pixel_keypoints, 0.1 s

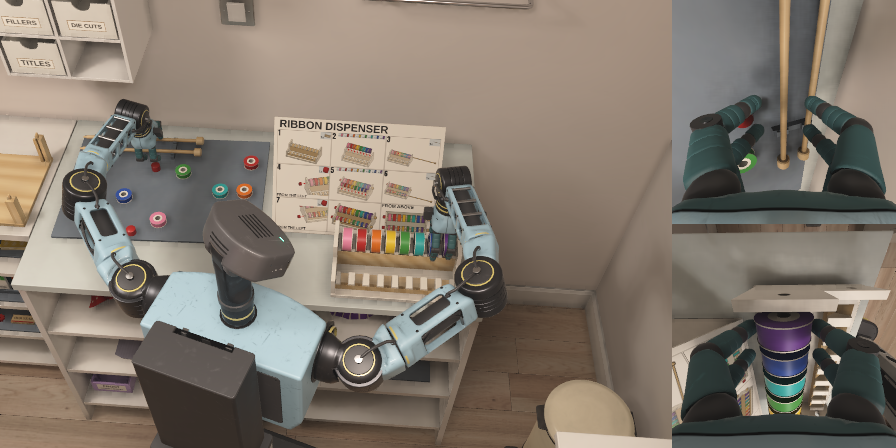R 254 46 1849, -2 63 77, -7 77 -63, 52, tips 19 -34 131, 19 35 132, -19 42 131, -19 -42 131. L -503 -213 2084, -1 25 97, 3 -97 25, 44, tips 18 29 131, 19 -31 131, -19 -31 131, -19 31 131. Base. Camera 1544, 2 -63 -77

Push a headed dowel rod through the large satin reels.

R609479500602514498603542503t500508499i500487499m500500500r500500500 L307360504319370503317398504t500495500i500505500m500505500r500495500 B500500500
